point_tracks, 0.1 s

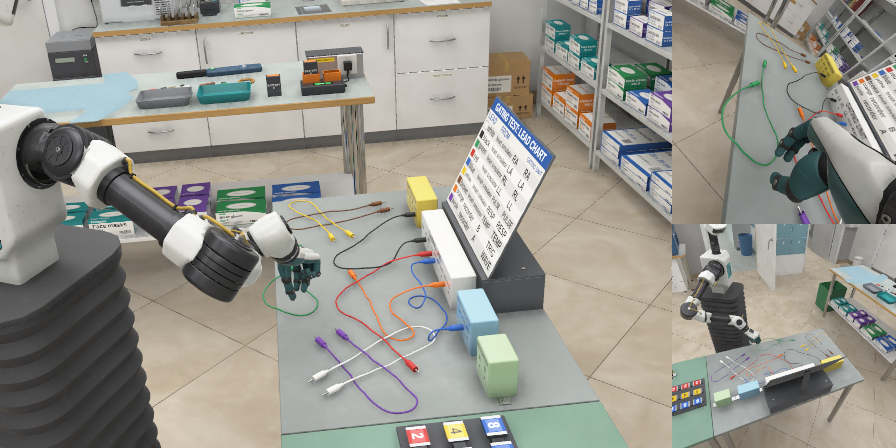R -88 147 1733, 7 90 44, 39 -43 81, 21, tips 15 28 124, 24 64 125, 6 65 125, -10 40 66, -21 39 59. Base. Camera 969, -6 -90 -44
0: (290.5, 241.4, 1.680)
1: (291.4, 293.8, 1.716)
2: (299.4, 284.5, 1.750)
3: (0.015, 0.028, 0.124)
4: (0.024, 0.064, 0.125)
5: (0.006, 0.065, 0.125)
6: (-0.010, 0.040, 0.066)
7: (-0.021, 0.039, 0.059)
base: (0.000, 0.000, 0.000)

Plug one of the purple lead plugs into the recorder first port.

0: (290.7, 241.5, 1.680)
1: (292.0, 293.4, 1.718)
2: (299.1, 285.2, 1.748)
3: (0.015, 0.030, 0.124)
4: (0.024, 0.063, 0.125)
7: (-0.021, 0.040, 0.059)
